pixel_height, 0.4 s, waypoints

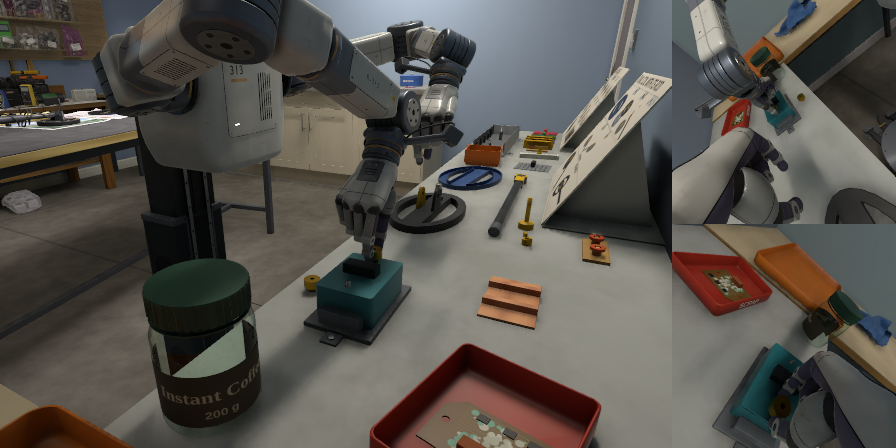R 56 276 612, 0 100 0, -47 0 -89, 11, tips 14 29 124, 15 65 125, 7 45 62, -10 43 56, -22 42 51. L 175 181 861, 0 100 0, 47 0 88, 21, tips 15 -22 124, 15 -72 125, 7 -43 74, -10 -41 66, -21 -39 60. Camera 354, 0 35 93, 100 1 0

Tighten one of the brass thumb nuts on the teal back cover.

R373249077501468501506t499495500i500505500m500499501r500500500l501499501 L423154173500500500501t500501500i500500500m500500500r500500499l500500500
